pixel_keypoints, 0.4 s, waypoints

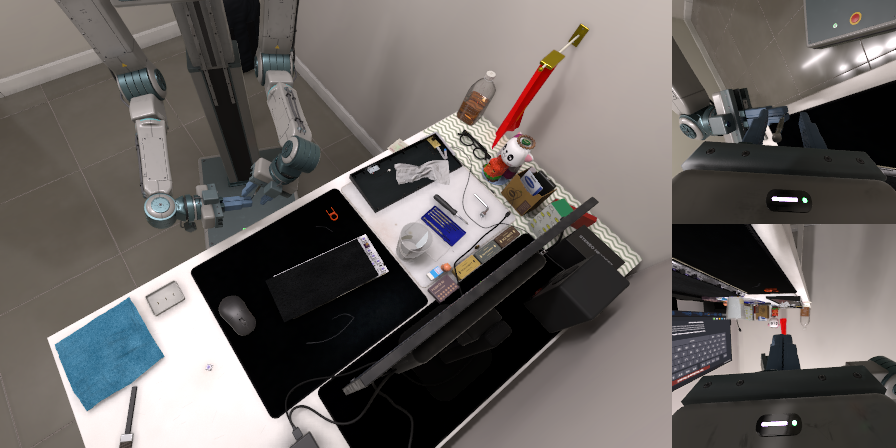R -237 -59 963, 89 -14 44, -37 -78 50, 1. L -213 -74 950, -65 39 65, 76 34 55, 44. Camera 1720, 6 -46 -89

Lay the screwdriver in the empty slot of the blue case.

R364473499411466499410465500 L444411516430451515409437515
